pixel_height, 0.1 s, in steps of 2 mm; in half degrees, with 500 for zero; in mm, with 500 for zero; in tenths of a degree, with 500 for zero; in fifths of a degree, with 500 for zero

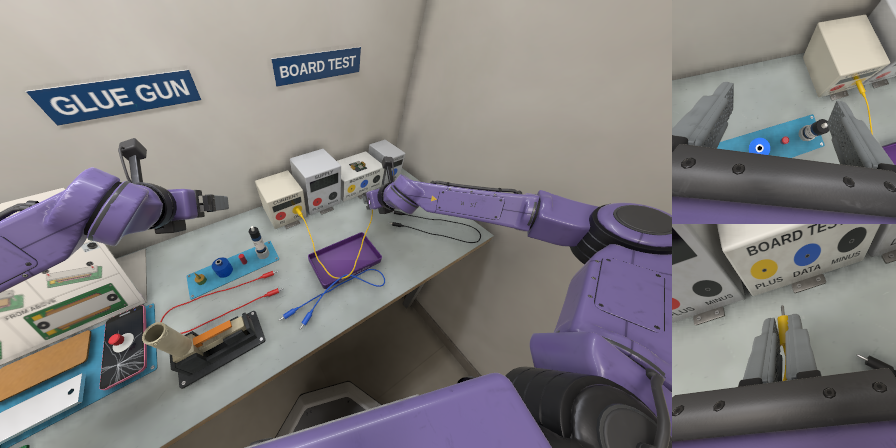R 105 476 538, -27 67 69, 93 -1 37, 11. L -292 327 349, -6 67 74, 100 0 9, 94. Base. Head -13 48. Camera 1334, 0 74 67, 100 0 0

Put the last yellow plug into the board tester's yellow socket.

R361194425501483501489 L198203504 B500500500
